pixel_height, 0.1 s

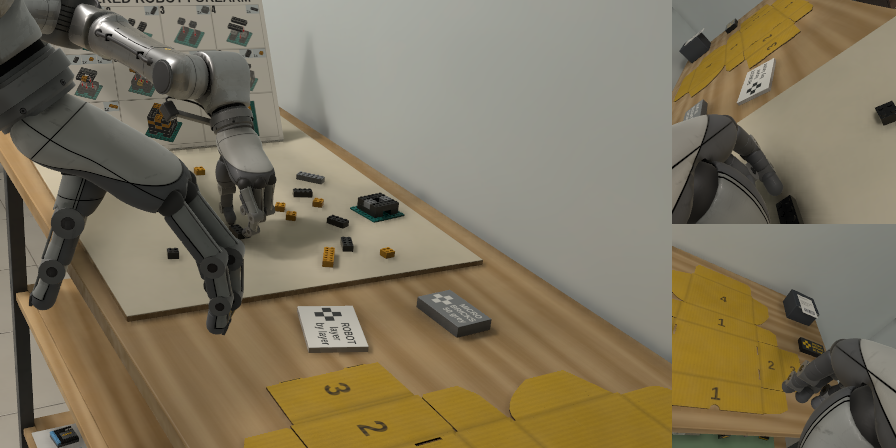R -117 318 599, 0 100 0, 100 0 -2, 104, tips 9 -10 133, 25 112 135, 7 113 135, -11 113 131. L -100 579 1322, 0 100 -2, -55 2 84, 24, tips 15 -22 122, 17 -79 123, 6 -47 80, -11 -43 72. Base. Camera 598, 3 39 92, 100 -8 0

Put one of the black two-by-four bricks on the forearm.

R133293280500500500500 L238228019500500500493t501495500i501505500m500500500r500500500 B500500500
